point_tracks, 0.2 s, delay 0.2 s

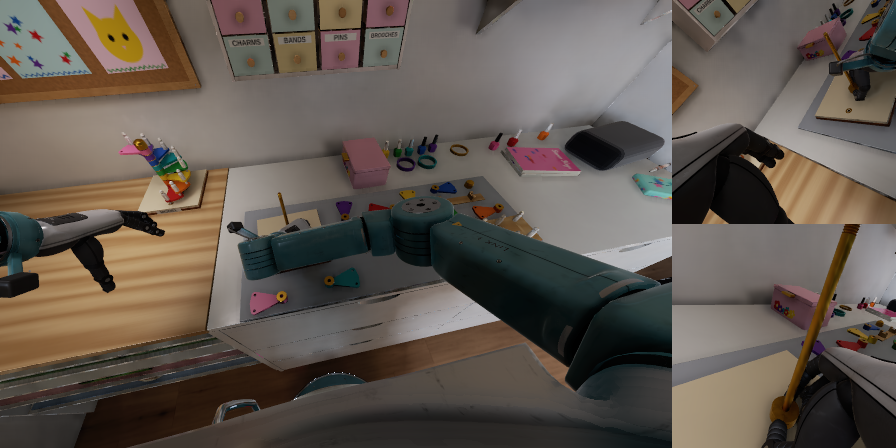R -124 39 626, -29 27 92, 72 -56 40, 11, tips 18 29 106, 18 66 107, 6 44 63. L -371 59 419, 0 62 79, -22 77 -60, 96, tips 15 12 123, 21 -106 124, 4 -106 125. Base. Head -12 52. Camera 538, 0 -62 -79
0: (295.6, 226.1, 0.516)
1: (285.1, 240.6, 0.620)
2: (294.3, 233.9, 0.632)
3: (0.018, 0.029, 0.106)
4: (0.018, 0.066, 0.107)
5: (0.006, 0.044, 0.063)
10: (74.7, 212.1, 0.325)
11: (106.9, 284.2, 0.384)
12: (155.0, 230.2, 0.454)
13: (0.015, 0.012, 0.123)
14: (0.021, -0.106, 0.124)
15: (0.004, -0.106, 0.125)
base: (0.000, 0.000, 0.000)
head: (-0.209, 0.906)

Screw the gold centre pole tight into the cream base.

0: (292.8, 229.2, 0.514)
1: (287.4, 239.8, 0.624)
2: (293.9, 236.2, 0.630)
3: (0.018, 0.034, 0.104)
4: (0.019, 0.061, 0.105)
10: (75.1, 212.1, 0.325)
11: (107.3, 284.1, 0.384)
12: (155.3, 230.2, 0.454)
head: (-0.208, 0.905)
